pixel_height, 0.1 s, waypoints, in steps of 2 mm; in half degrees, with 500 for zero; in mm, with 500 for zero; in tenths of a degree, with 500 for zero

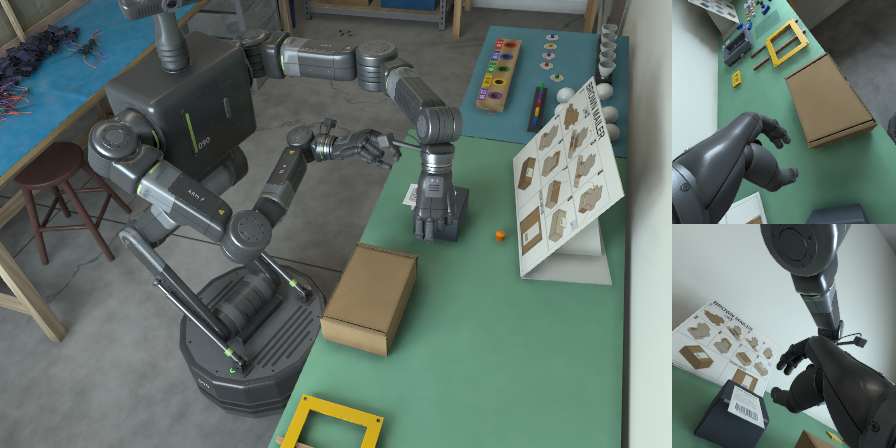R 56 857 1060, 79 53 -31, 49 -85 -19, 26, tips 15 26 124, 23 68 125, 6 67 125, -10 40 66, -22 39 59. L 115 861 844, 4 98 22, 17 -22 96, 36, tips 15 -21 124, 23 -72 125, 6 -72 125, -10 -40 67, -22 -39 60. Base. Camera 1825, -6 70 71, 100 9 0

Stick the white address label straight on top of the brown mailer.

R390162481500500502499t500500499i500500501m500500500r500500500l500500500 L425224482499501500501t500500500i500500500m500499500r500500500l500500500 B500500500
